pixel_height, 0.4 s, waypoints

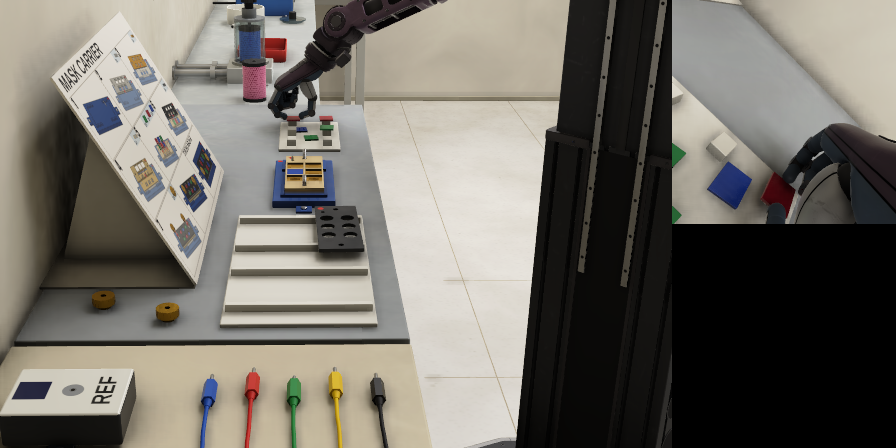R -77 506 1727, 0 100 -1, -100 0 -8, 11, tips 14 22 91, 14 55 92, 5 37 57, -8 34 51, -18 33 47. Base. Camera 522, 0 38 92, 100 -1 0

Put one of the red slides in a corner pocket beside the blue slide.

R292111035500500501489t500503499i500496499m500500498r500501499l500501499 B500500500
